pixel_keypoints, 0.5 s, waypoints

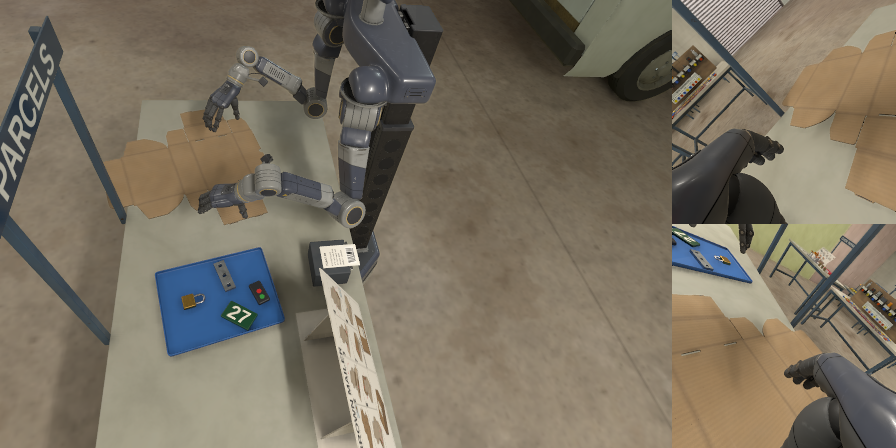R -394 -362 1433, -20 69 70, -55 51 -66, 96, tips 15 -12 123, 21 106 124, 4 106 125, -13 107 122, -28 104 102. L -325 -43 1178, -23 54 81, 96 28 9, 96, tips 15 12 123, 21 -106 124, 4 -106 125, -13 -107 122, -28 -104 102. Base. Camera 1117, 15 -58 -80

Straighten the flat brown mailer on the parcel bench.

R387290556393327551379346546 L372421568386466564350447557 B500500500
